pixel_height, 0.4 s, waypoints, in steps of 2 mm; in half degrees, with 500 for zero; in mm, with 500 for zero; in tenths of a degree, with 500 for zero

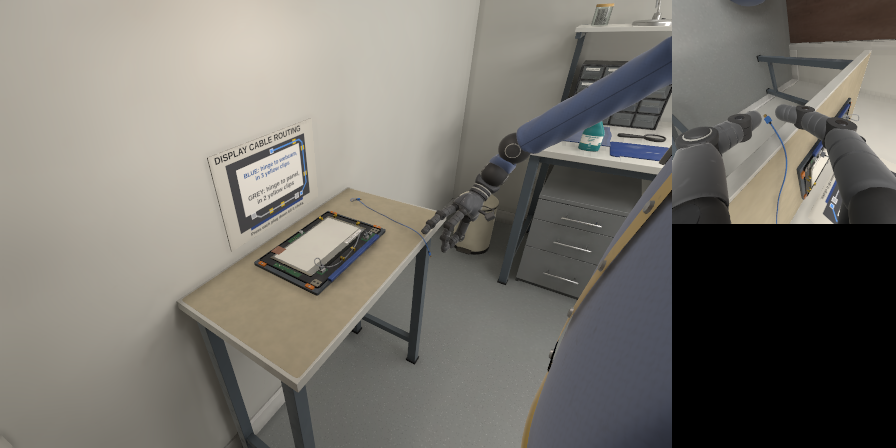R 298 633 897, -65 66 -38, -54 -75 -39, 60, tips 0 -42 177, 15 -2 169, -15 84 179. Base. Camera 1468, -3 52 85, 100 5 0

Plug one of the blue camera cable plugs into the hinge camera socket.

R437242411503460538499t500500500i500500500m500500500 B500500500
